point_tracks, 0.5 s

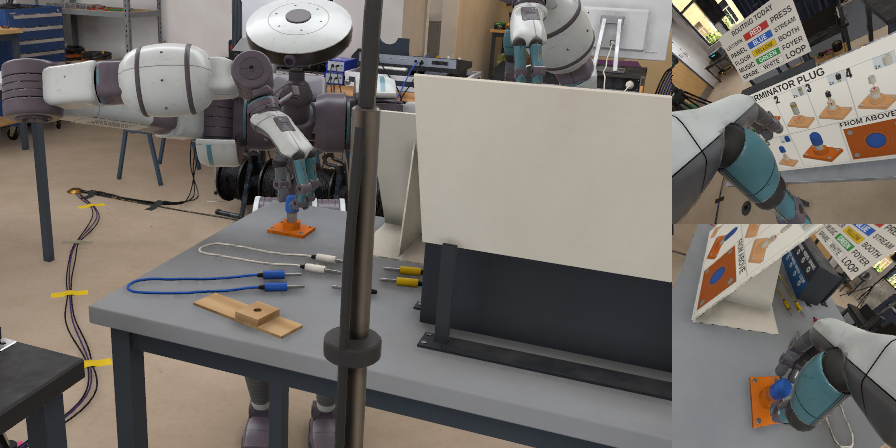R -88 -53 1544, -4 95 32, 59 28 -75, 36, tips 21 30 153, 34 86 154, 9 86 154. L 359 -265 1543, -4 95 31, 0 -31 95, 119, tips 22 14 152, 30 -130 154, 6 -130 154. Base. Camera 515, 3 -95 -32
0: (292.1, 136.4, 1.505)
1: (282.8, 192.4, 1.565)
2: (298.5, 199.7, 1.523)
3: (0.021, 0.030, 0.153)
4: (0.034, 0.086, 0.154)
5: (0.009, 0.086, 0.154)
10: (523.6, 26.3, 1.506)
11: (509.3, 83.9, 1.609)
12: (525.3, 94.1, 1.477)
13: (0.022, 0.014, 0.152)
14: (0.030, -0.130, 0.154)
15: (0.006, -0.130, 0.154)
base: (0.000, 0.000, 0.000)

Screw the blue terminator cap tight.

0: (290.3, 136.9, 1.503)
1: (279.1, 195.3, 1.549)
2: (300.7, 198.1, 1.535)
3: (0.022, 0.035, 0.153)
4: (0.034, 0.080, 0.154)
5: (0.009, 0.079, 0.154)
10: (523.7, 26.4, 1.506)
11: (509.4, 84.0, 1.609)
12: (525.4, 94.3, 1.477)
